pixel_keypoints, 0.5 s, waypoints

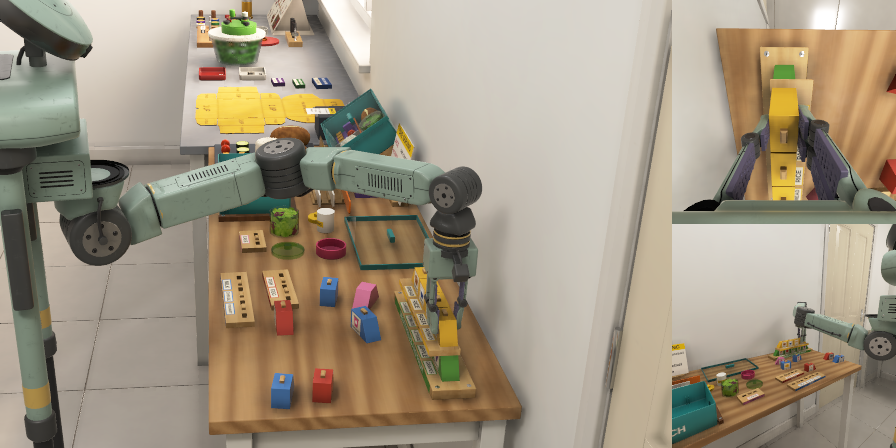R 194 168 1680, -3 92 40, -99 3 -13, 31. Base. Camera 926, 3 -92 -40

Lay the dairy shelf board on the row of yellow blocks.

R612550500624638501590641500 B500500500
